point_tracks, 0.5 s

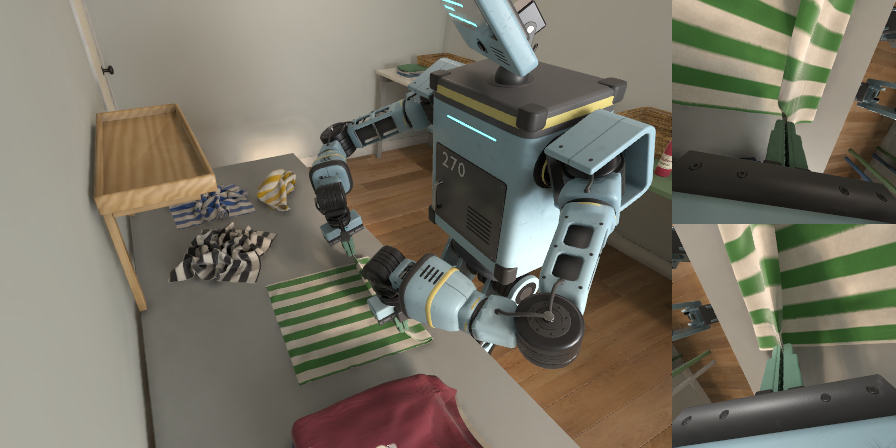R 43 81 1193, 26 73 63, -88 45 -16, 2. L 157 242 951, 27 73 63, 88 -45 14, 2. Base. Camera 1611, 0 -83 -56
0: (339.0, 220.3, 1.118)
1: (352.6, 248.3, 1.195)
2: (346.1, 251.8, 1.191)
10: (392.0, 293.5, 0.875)
11: (404.9, 322.5, 0.952)
12: (397.1, 326.9, 0.949)
base: (0.000, 0.000, 0.000)

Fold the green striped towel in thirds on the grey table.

0: (318.2, 236.5, 1.117)
1: (336.8, 260.7, 1.195)
2: (331.0, 264.5, 1.193)
10: (365.5, 313.5, 0.874)
11: (385.2, 337.7, 0.952)
12: (378.1, 342.4, 0.951)
